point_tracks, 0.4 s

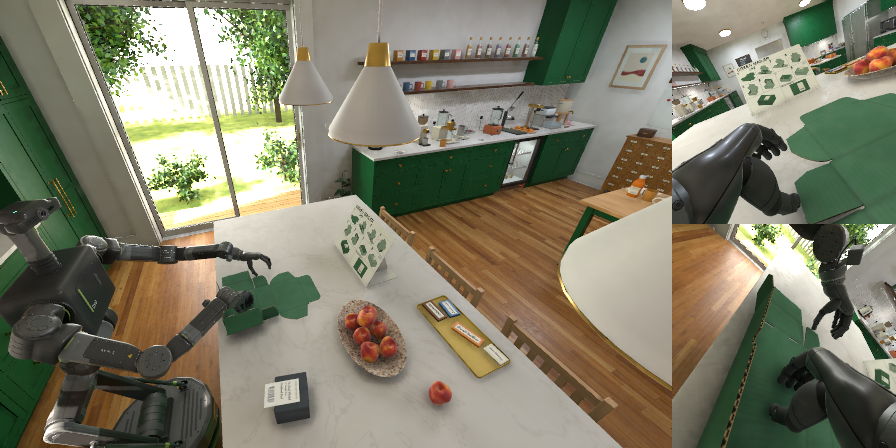R -433 402 1310, 14 83 54, -14 -53 84, 30, tips 15 23 125, 21 68 125, 4 70 125, -12 70 122, -28 72 109. L -395 250 1507, 44 84 31, -86 50 -13, 63, tips 11 -8 124, 21 -85 126, 4 -85 125, -12 -86 122, -27 -88 109. Base. Camera 1042, -1 -85 -53
0: (233.7, 291.1, 1.245)
1: (241.7, 313.2, 1.289)
2: (243.2, 304.8, 1.331)
3: (0.015, 0.023, 0.125)
4: (0.021, 0.068, 0.125)
5: (0.004, 0.070, 0.125)
6: (-0.012, 0.070, 0.122)
7: (-0.028, 0.072, 0.109)
10: (249.7, 251.4, 1.470)
11: (254.8, 273.5, 1.501)
12: (268.5, 265.5, 1.512)
13: (0.011, -0.008, 0.124)
14: (0.021, -0.085, 0.126)
15: (0.004, -0.085, 0.125)
16: (-0.012, -0.086, 0.122)
17: (-0.027, -0.088, 0.109)
base: (0.000, 0.000, 0.000)

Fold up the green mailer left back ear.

0: (234.3, 294.7, 1.255)
1: (241.8, 317.2, 1.295)
2: (243.4, 308.4, 1.341)
3: (0.015, 0.027, 0.124)
4: (0.023, 0.082, 0.127)
5: (0.004, 0.069, 0.125)
10: (249.5, 248.8, 1.427)
11: (254.8, 271.7, 1.457)
12: (268.9, 263.4, 1.468)
13: (0.021, -0.008, 0.125)
14: (0.021, -0.085, 0.125)
15: (0.004, -0.086, 0.125)
16: (-0.012, -0.085, 0.122)
